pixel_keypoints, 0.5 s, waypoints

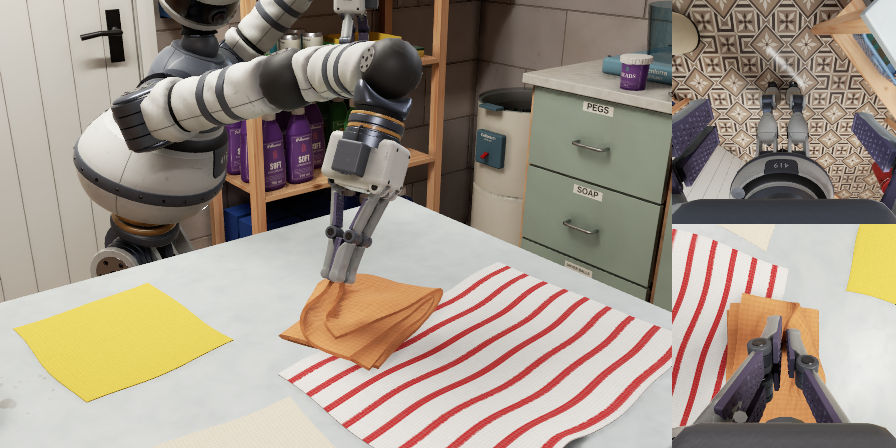R 2 47 853, -26 96 -3, -85 -21 48, 4. L 28 -289 1384, 1 93 38, -16 37 -91, 120. Camera 451, -1 -93 -38

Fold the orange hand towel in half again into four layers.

R529394502510552502496546499 L514159500
